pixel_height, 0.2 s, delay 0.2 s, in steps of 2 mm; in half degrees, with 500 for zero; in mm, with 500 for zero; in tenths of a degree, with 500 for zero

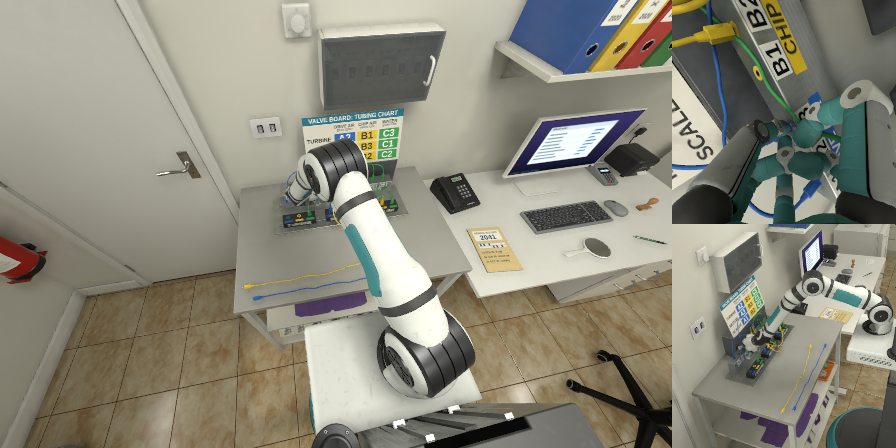R -113 787 777, 7 65 75, -96 24 -11, 14, tips 0 -4 146, 26 -8 108, 16 21 108, -8 13 146, 20 7 93. Base. Camera 1732, 0 81 59, 100 0 0

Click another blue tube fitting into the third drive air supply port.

R309188470499520500496t500515490i500500500m500500500r509485490l499500501 B500500500
